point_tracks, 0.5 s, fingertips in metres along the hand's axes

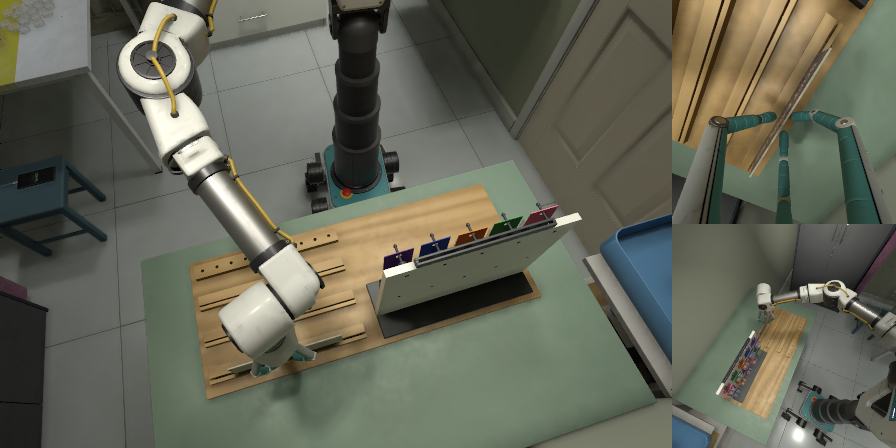R -99 257 792, 3 44 90, 28 86 -43, 27, tips 0 -20 200, 17 10 199, -17 10 200. Base. Camera 889, -4 -44 -90
0: (275.2, 342.1, 0.685)
1: (282.5, 341.1, 0.802)
2: (287.8, 364.7, 0.782)
3 thumb: (0.000, -0.020, 0.200)
4 index: (0.017, 0.010, 0.199)
5 middle: (-0.017, 0.010, 0.200)
base: (0.000, 0.000, 0.000)

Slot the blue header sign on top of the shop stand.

0: (275.2, 342.1, 0.684)
1: (283.3, 344.6, 0.799)
2: (287.0, 361.0, 0.785)
3 thumb: (0.000, -0.011, 0.200)
4 index: (0.011, 0.006, 0.199)
5 middle: (-0.010, 0.006, 0.200)
